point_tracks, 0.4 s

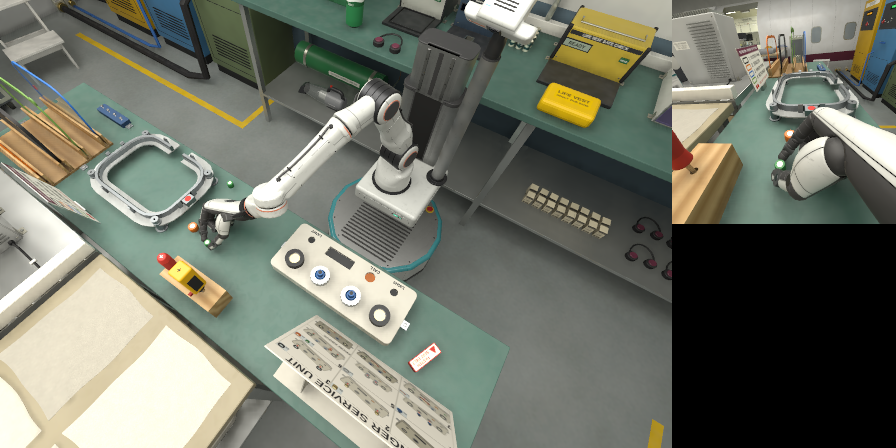R -402 53 1005, -46 77 44, -71 -62 34, 5, tips 22 48 176, 22 86 178, 9 62 101, -14 57 89, -30 57 81. Base. Camera 926, 1 -49 -87
0: (219.1, 209.7, 0.952)
1: (209.8, 242.2, 1.001)
2: (205.3, 237.2, 1.009)
3: (0.022, 0.048, 0.176)
4: (0.022, 0.086, 0.178)
5: (0.009, 0.062, 0.101)
6: (-0.014, 0.057, 0.089)
7: (-0.030, 0.057, 0.081)
base: (0.000, 0.000, 0.000)

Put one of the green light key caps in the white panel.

0: (217.3, 202.6, 0.916)
1: (207.9, 236.5, 0.965)
2: (204.0, 232.5, 0.972)
3: (0.022, 0.058, 0.173)
4: (0.024, 0.075, 0.175)
5: (0.009, 0.062, 0.095)
6: (-0.014, 0.058, 0.084)
7: (-0.029, 0.058, 0.076)
